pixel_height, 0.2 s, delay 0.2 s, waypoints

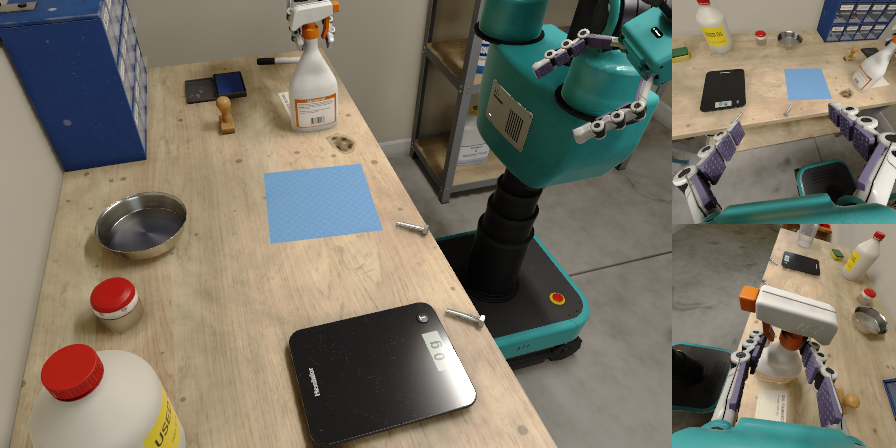R -44 413 971, 20 57 -80, -97 -1 -25, 48. L 300 350 607, -80 59 -2, -20 -23 95, 116. Camera 615, 0 69 72, 100 0 0

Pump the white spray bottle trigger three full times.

R313038200501500499490 L553103264
